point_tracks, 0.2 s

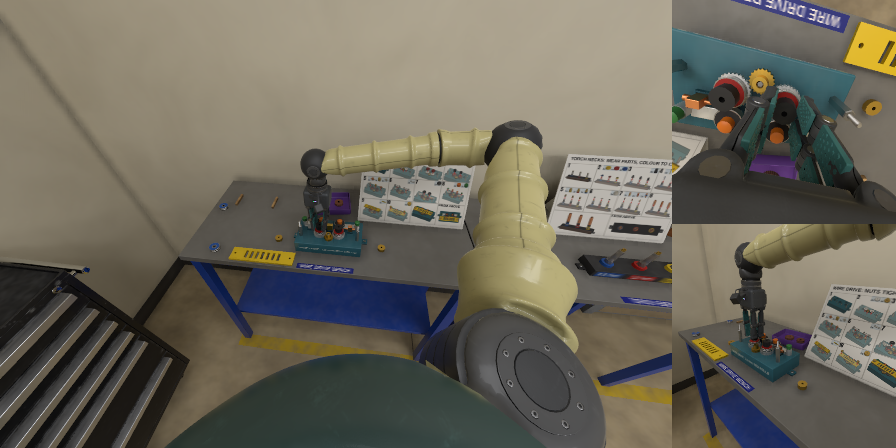R -58 -6 849, 0 71 70, -98 -13 13, 25. Base. Head -35 45. Camera 704, 0 -71 -71
0: (316.7, 194.3, 0.765)
1: (324.7, 222.1, 0.847)
2: (312.4, 220.5, 0.852)
base: (0.000, 0.000, 0.000)
head: (-0.611, 0.786)

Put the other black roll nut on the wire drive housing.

0: (316.7, 194.7, 0.766)
1: (322.8, 223.9, 0.842)
2: (314.7, 219.5, 0.858)
